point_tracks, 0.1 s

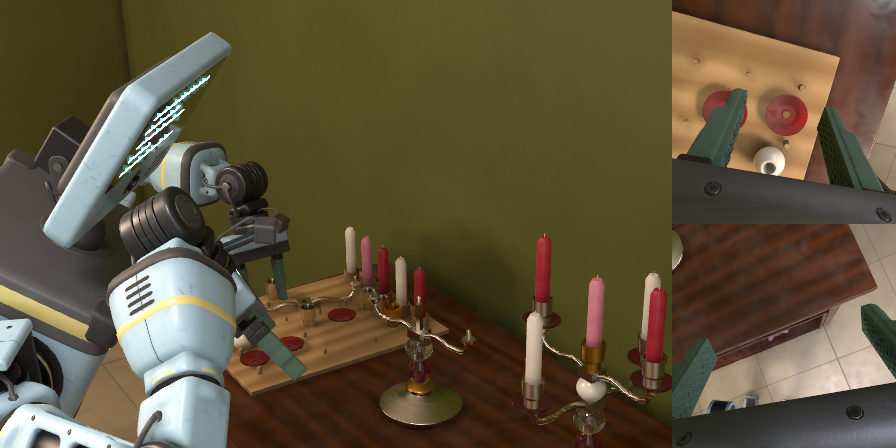R -69 142 1213, 57 67 48, 34 33 -88, 110. L -124 131 1817, 19 97 11, -85 22 -47, 55. Base. Camera 928, -4 -93 -37
0: (213.2, 278.3, 1.156)
1: (261.7, 320.5, 1.270)
2: (294.0, 368.4, 1.156)
10: (251.0, 230.9, 1.804)
11: (246.0, 302.4, 1.799)
12: (283.2, 291.6, 1.834)
base: (0.000, 0.000, 0.000)

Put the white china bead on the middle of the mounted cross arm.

0: (213.4, 278.3, 1.156)
1: (261.8, 320.5, 1.270)
2: (294.2, 368.4, 1.156)
10: (239.3, 240.4, 1.849)
11: (234.4, 310.1, 1.843)
12: (271.4, 299.7, 1.876)
